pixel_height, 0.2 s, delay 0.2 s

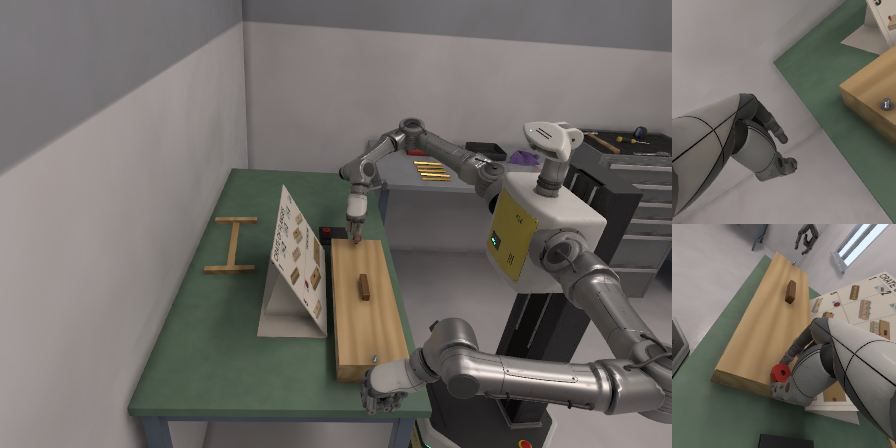R 129 780 1244, 0 100 0, -18 0 -98, 15, tips 15 29 134, 17 72 136, 7 48 68, -11 47 60. L 146 763 561, 0 100 0, 100 0 1, 14, tips 15 -29 134, 16 -72 135, 7 -47 80, -11 -43 71. Base. Camera 866, 4 51 86, 100 -7 0

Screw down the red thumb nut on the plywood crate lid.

R356236086500500500507t500496500i500505500m500500501r500500500 L379405103t500501499i500500500m500500500r500500500 B500500500
